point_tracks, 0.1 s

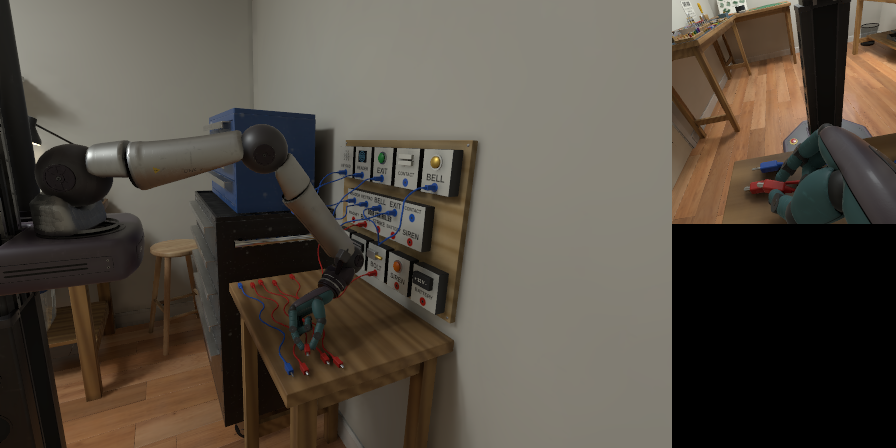R -63 260 722, 7 84 -53, -99 2 -10, 1, tips 15 35 123, 16 58 124, 6 44 65, -9 41 58, -21 41 52. Base. Camera 456, 4 -97 -23
0: (304.5, 290.5, 0.786)
1: (310.6, 343.0, 0.723)
2: (300.9, 343.5, 0.721)
3: (0.015, 0.035, 0.123)
4: (0.016, 0.058, 0.124)
5: (0.006, 0.044, 0.065)
6: (-0.009, 0.041, 0.058)
7: (-0.021, 0.041, 0.052)
base: (0.000, 0.000, 0.000)

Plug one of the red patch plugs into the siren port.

0: (293.3, 290.7, 0.760)
1: (308.3, 343.2, 0.705)
2: (299.0, 345.3, 0.699)
3: (0.016, 0.041, 0.121)
4: (0.017, 0.052, 0.122)
5: (0.006, 0.045, 0.064)
6: (-0.010, 0.041, 0.056)
7: (-0.021, 0.041, 0.051)
